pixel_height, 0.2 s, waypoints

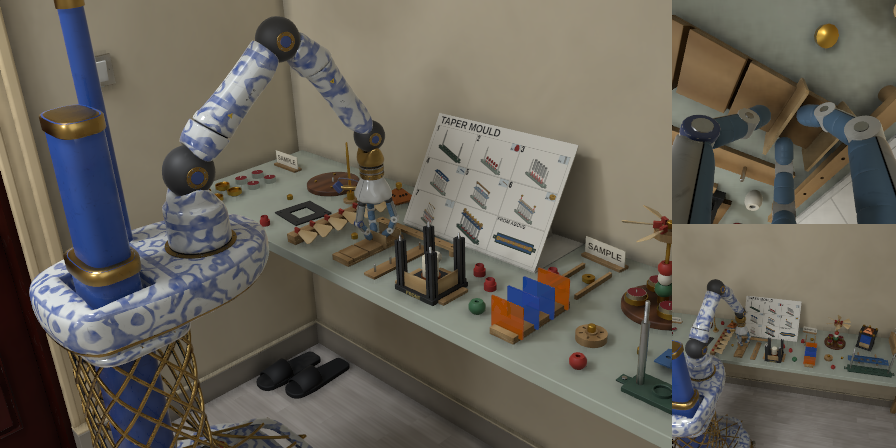R 29 850 1777, 0 100 0, 77 0 64, 28, tips 0 -22 146, 19 11 146, -19 11 146. Base. Camera 891, -3 42 91, 100 8 0

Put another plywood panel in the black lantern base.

R375231042500500500493t500504500i496498500m504498500 B500500500
